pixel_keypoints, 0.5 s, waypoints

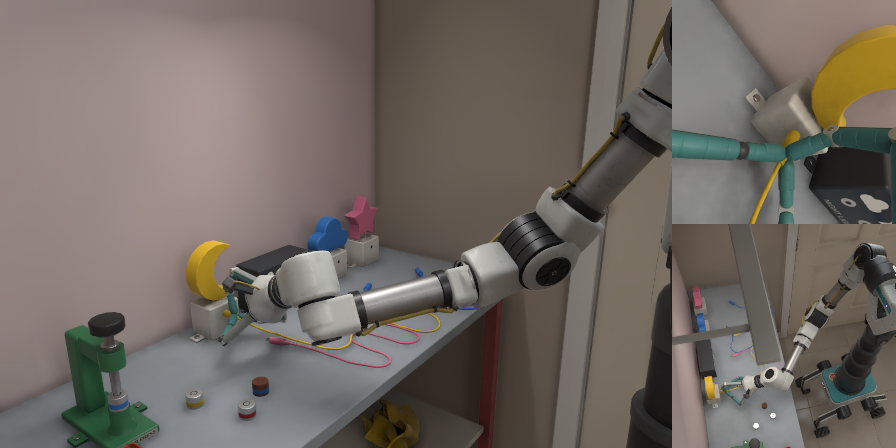R -207 183 1095, -58 35 74, 46 -61 65, 4, tips 0 -5 165, 7 4 164, -9 8 168. Base. Camera 520, -2 -96 -29

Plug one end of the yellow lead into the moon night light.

R423617500386653493400627507t500484503i510506503m491502500 B500500500
